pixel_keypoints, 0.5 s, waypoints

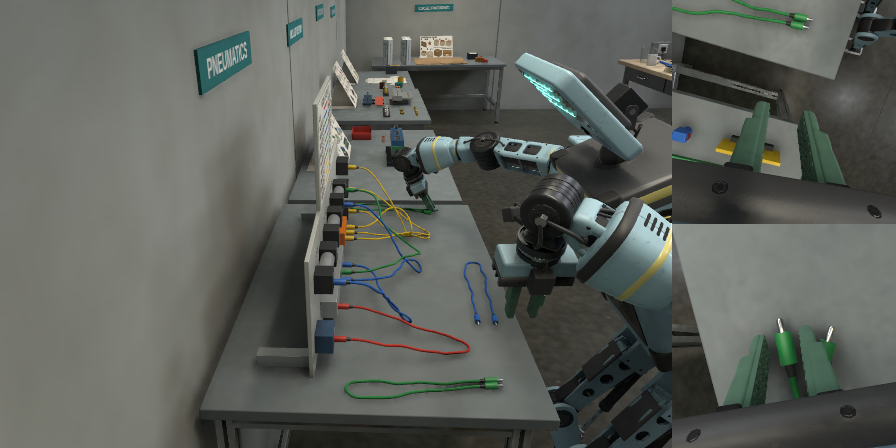R 348 -58 1961, 51 81 28, -15 40 -90, 26. L 300 137 872, 1 78 62, 100 -1 -1, 26. Base. Camera 761, -2 -91 -40

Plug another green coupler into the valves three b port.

R576435501591474495591477507 L699542500 B500500500
